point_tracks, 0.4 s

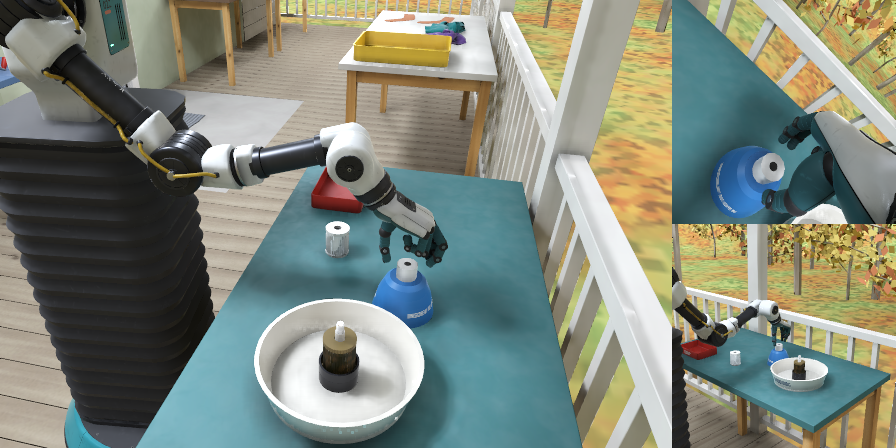R 130 58 900, 1 85 53, 100 3 -6, 61, tips 15 9 125, 23 85 126, 6 85 126, -10 42 63, -21 39 56. Base. Camera 642, 2 -85 -53
0: (412.3, 196.9, 0.836)
1: (384.7, 254.8, 0.902)
2: (430.2, 256.2, 0.897)
3: (0.015, 0.009, 0.125)
4: (0.023, 0.085, 0.126)
5: (0.006, 0.085, 0.126)
6: (-0.010, 0.042, 0.063)
7: (-0.021, 0.039, 0.056)
base: (0.000, 0.000, 0.000)

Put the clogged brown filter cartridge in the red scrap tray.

0: (378.9, 202.0, 0.765)
1: (359.8, 266.8, 0.832)
2: (411.2, 263.3, 0.822)
3: (0.015, 0.007, 0.124)
4: (0.023, 0.086, 0.126)
5: (0.006, 0.086, 0.125)
6: (-0.010, 0.041, 0.065)
7: (-0.020, 0.039, 0.059)
